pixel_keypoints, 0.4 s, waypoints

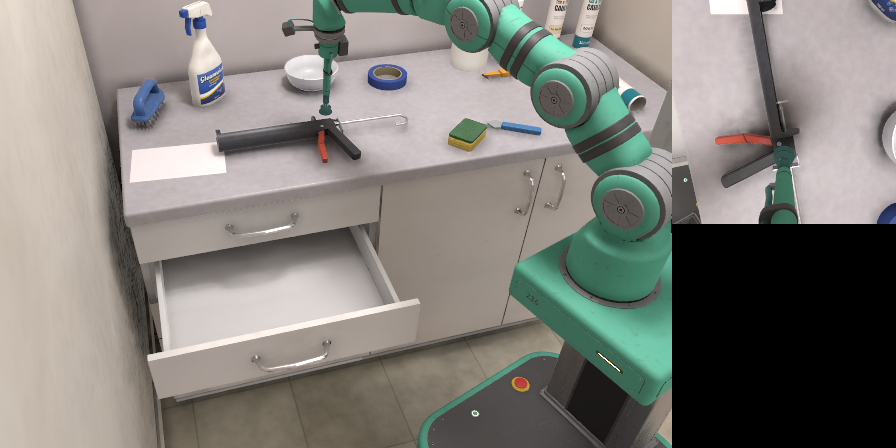R -25 -275 1585, -5 67 74, -27 -72 64, 40. Camera 1713, 1 -76 -65

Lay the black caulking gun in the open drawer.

R489288518489352525487344509
